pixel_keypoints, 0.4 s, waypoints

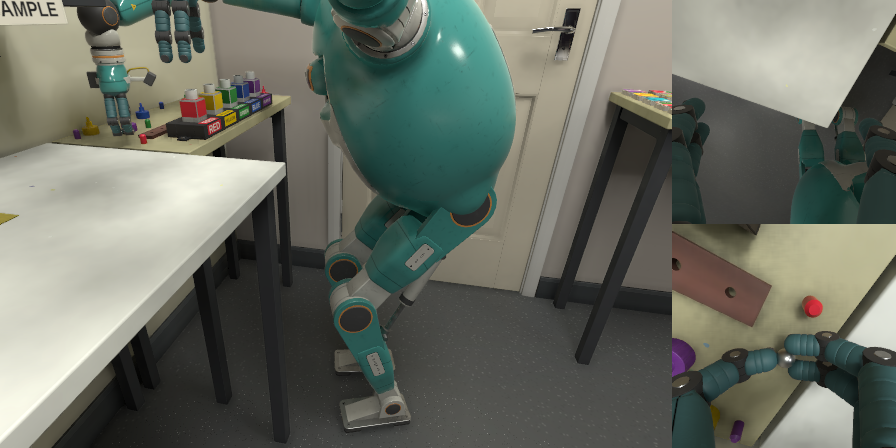R -465 -198 892, -1 89 46, 32 44 -84, 6, tips 0 -14 129, 12 9 130, -12 10 130. L -210 -252 569, -1 89 46, -10 -46 88, 126, tips 0 75 145, 12 -74 147, -12 -74 147. Base. Camera 1056, 1 -89 -46

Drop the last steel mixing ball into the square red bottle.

R290240489301326485303329494t500502499i500498499m500496499 B500500500
